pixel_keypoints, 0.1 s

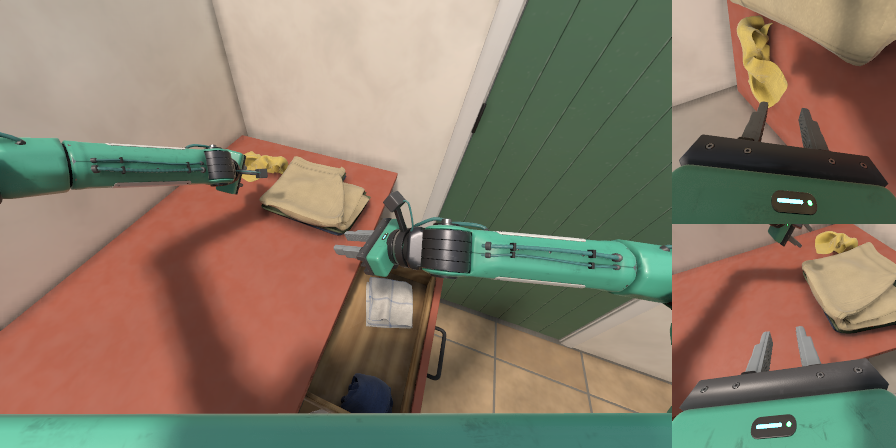R 21 40 568, -73 -1 68, 53 -63 56, 33. L -292 -148 827, -8 -8 99, -25 97 6, 43. Base. Head 0 48. Camera 1444, 0 -67 -75

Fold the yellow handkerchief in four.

R558532500 L393417505402438504410410504 B500500500 E500500
